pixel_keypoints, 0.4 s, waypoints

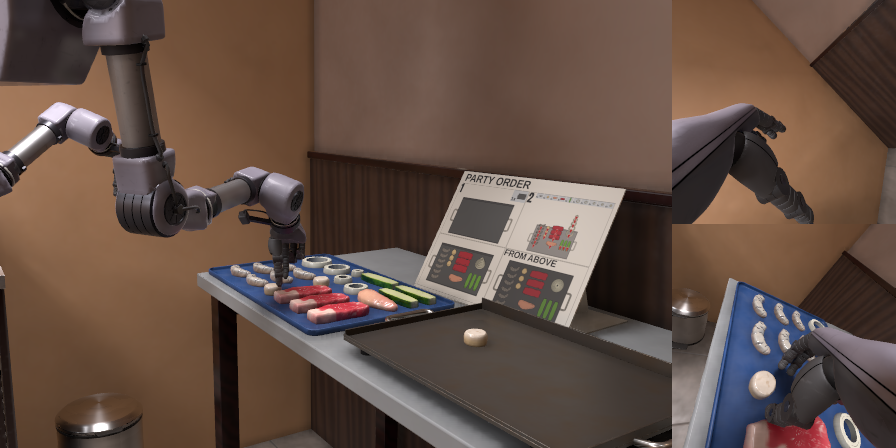R -124 116 1458, 0 98 18, -1 -18 98, 50, tips 15 14 124, 23 79 125, 5 79 125, -11 40 66, -27 37 59. L -520 -114 1638, -8 78 62, -18 60 -78, 96, tips 15 12 123, 26 -105 124, 5 -106 125, -16 -106 122, -40 -102 103. Base. Camera 1261, 0 -98 -17

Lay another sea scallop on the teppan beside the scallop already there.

R434506502435590505436579499t500506500i500495500m500495500r500500499l500500500 L286367500281450500301412500 B500500500
